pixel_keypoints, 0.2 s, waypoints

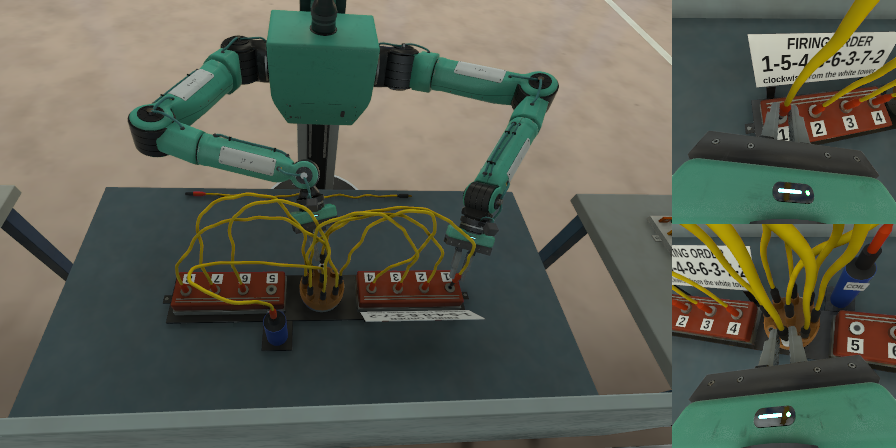R -37 78 919, 19 96 21, -94 24 -25, 14. L 317 133 939, -24 96 16, -96 -26 9, 14. Base. Camera 945, 7 -58 -81

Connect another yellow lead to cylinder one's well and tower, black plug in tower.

R475478502489545500481548504 L632510501615574500623577502 B500500500
